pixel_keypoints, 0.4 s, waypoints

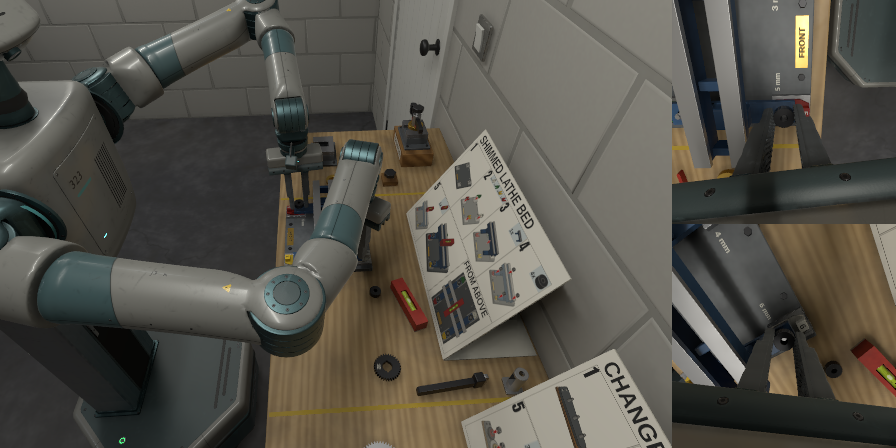R 47 59 942, 0 70 72, 82 41 -40, 25. L -98 -57 1055, 1 69 72, -98 14 -12, 25. Base. Camera 769, 0 -70 -72

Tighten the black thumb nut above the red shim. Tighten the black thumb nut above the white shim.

R521480501519530499519540503 L459412500460464507465469492 B500500500
